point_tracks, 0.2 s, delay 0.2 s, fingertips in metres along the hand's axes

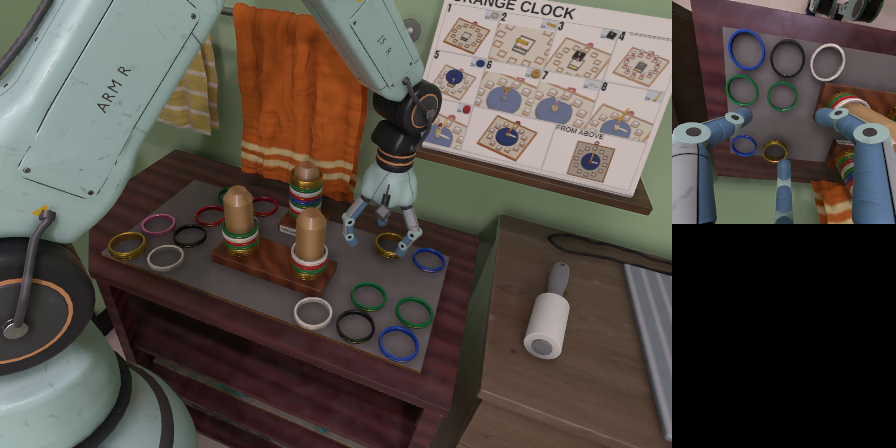R 78 21 755, -9 78 62, -73 -48 49, 80, tips 0 -48 146, 41 24 147, -42 24 147. Base. Camera 1411, 8 -78 -62
0: (389.8, 178.1, 0.680)
1: (400.7, 248.9, 0.730)
2: (357.2, 221.4, 0.779)
3 thumb: (0.000, -0.048, 0.146)
4 index: (0.041, 0.024, 0.147)
5 middle: (-0.042, 0.024, 0.147)
base: (0.000, 0.000, 0.000)

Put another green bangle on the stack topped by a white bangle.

0: (423.8, 226.3, 0.707)
1: (430.0, 293.9, 0.751)
2: (391.9, 260.3, 0.812)
3 thumb: (0.000, -0.049, 0.146)
4 index: (0.042, 0.025, 0.147)
5 middle: (-0.042, 0.025, 0.146)
